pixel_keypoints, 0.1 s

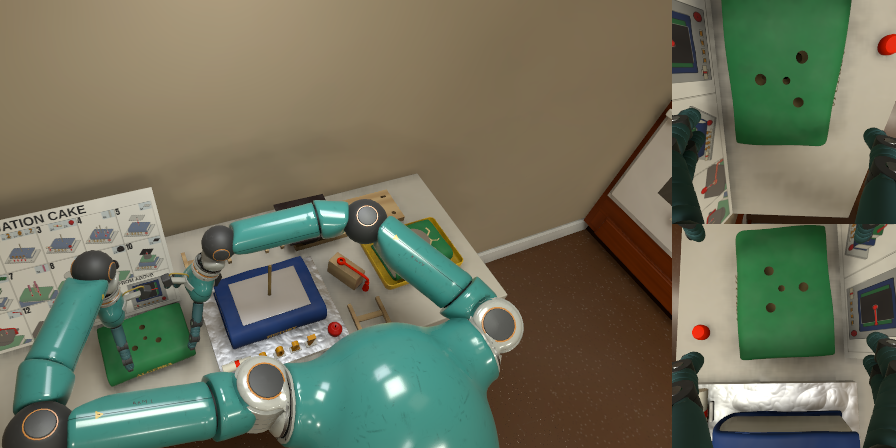R -349 202 1140, -49 70 53, -43 -72 55, 126, tips 0 -84 140, 12 83 142, -12 83 141. L -465 236 1095, -10 65 75, 43 71 -56, 126, tips 0 84 140, 12 -83 141, -12 -83 141. Base. Camera 1133, 11 -64 -76

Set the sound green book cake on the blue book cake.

R358591507349681507332603506t500500499i500500500m500500500 L267627507287711509275631505t500500500i500499500m500499500 B500500500
